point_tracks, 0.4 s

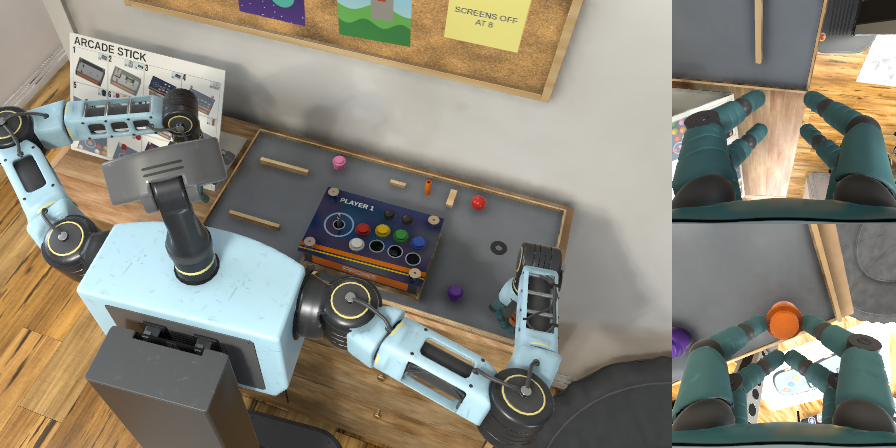R 361 199 1305, 2 59 81, 70 57 -43, 28, tips 18 -22 130, 19 23 131, -19 8 126, -19 -7 127. L -291 -81 1389, 1 59 81, -26 78 -57, 34, tips 18 25 131, 19 -25 131, -19 -25 131, -19 25 131. Base. Camera 1227, -1 -59 -81
0: (525.0, 290.9, 1.208)
1: (502.4, 313.2, 1.315)
2: (521.6, 328.1, 1.294)
3: (0.018, -0.022, 0.130)
4: (0.019, 0.023, 0.131)
5: (-0.019, 0.008, 0.126)
6: (-0.019, -0.007, 0.127)
10: (190.1, 147.6, 1.292)
11: (196.2, 194.9, 1.373)
12: (205.7, 176.4, 1.404)
13: (0.018, 0.025, 0.131)
14: (0.019, -0.025, 0.131)
15: (-0.019, -0.025, 0.131)
16: (-0.019, 0.025, 0.131)
base: (0.000, 0.000, 0.000)

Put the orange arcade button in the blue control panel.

0: (481.0, 254.8, 1.202)
1: (463.2, 284.7, 1.303)
2: (479.2, 289.7, 1.295)
3: (0.018, -0.013, 0.128)
4: (0.019, 0.007, 0.126)
5: (-0.019, 0.007, 0.126)
6: (-0.019, -0.006, 0.126)
10: (189.9, 147.5, 1.292)
11: (196.0, 194.9, 1.373)
12: (205.6, 176.4, 1.404)
